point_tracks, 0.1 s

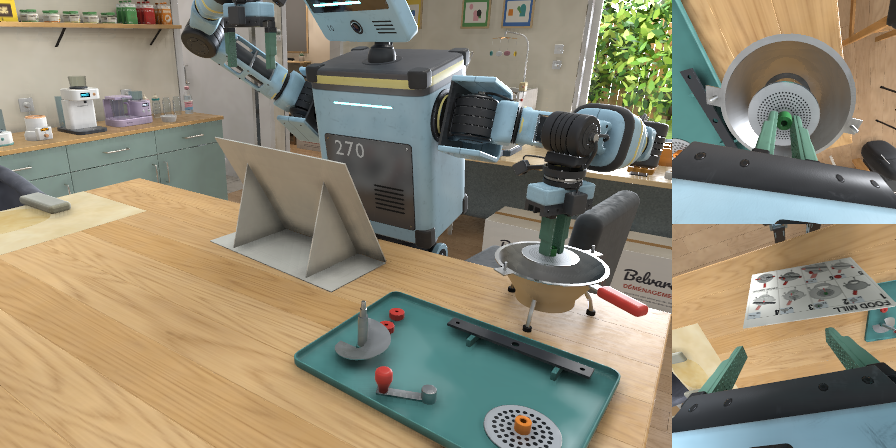R -188 -358 1133, 0 94 35, 80 21 -57, 110. L 394 43 934, 0 94 35, 92 -13 36, 19. Base. Camera 498, 0 -94 -35
0: (247.0, 2.6, 1.091)
1: (230.0, 60.5, 1.169)
2: (271.3, 62.4, 1.096)
10: (561.0, 183.0, 0.892)
11: (558.9, 244.7, 0.941)
12: (542.4, 247.9, 0.927)
base: (0.000, 0.000, 0.000)

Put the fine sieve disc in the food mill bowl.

0: (246.8, 2.6, 1.091)
1: (229.9, 60.5, 1.169)
2: (271.1, 62.4, 1.096)
10: (561.2, 192.4, 0.900)
11: (555.2, 253.8, 0.946)
12: (546.8, 255.5, 0.939)
